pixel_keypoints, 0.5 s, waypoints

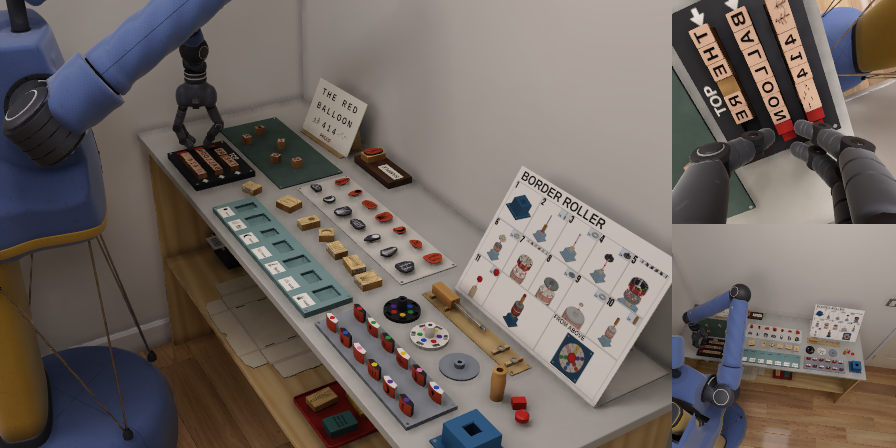R -384 -234 2351, -4 86 51, -100 0 -7, 21, tips 0 -23 177, 15 22 178, -15 19 176. Base. Camera 1065, 0 -85 -52

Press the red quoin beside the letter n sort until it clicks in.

R353312495362373496344372495t500499500i500501500m500503501 B500500500
